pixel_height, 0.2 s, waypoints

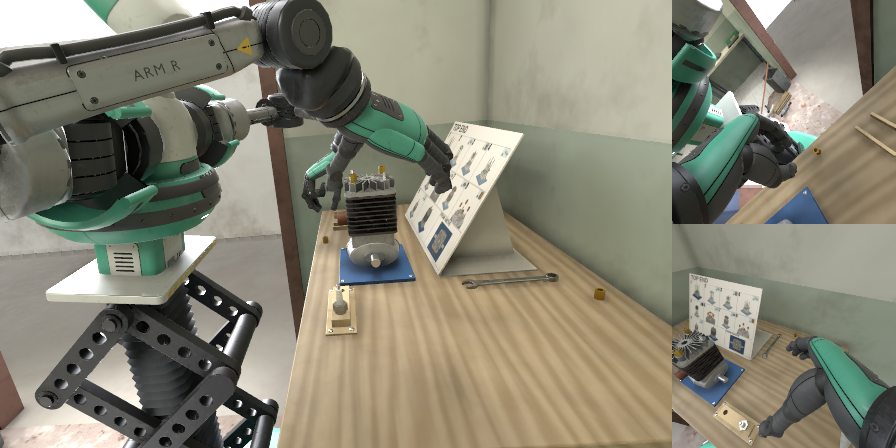R 50 96 474, -7 82 57, 99 0 14, 96, tips 15 -17 120, 21 111 121, 4 111 122, -13 112 119, -28 109 99. L -47 239 908, 0 100 0, 98 0 -21, 24, tips 15 -27 125, 24 -67 125, 7 -66 125, -10 -40 66, -21 -39 60. Base. Camera 347, -3 30 95, 100 9 0

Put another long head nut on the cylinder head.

R382178251t500500500i500501499m500499501l500500501 L324218069500503500501t500500500i500501501m499500500r500500500l500500500
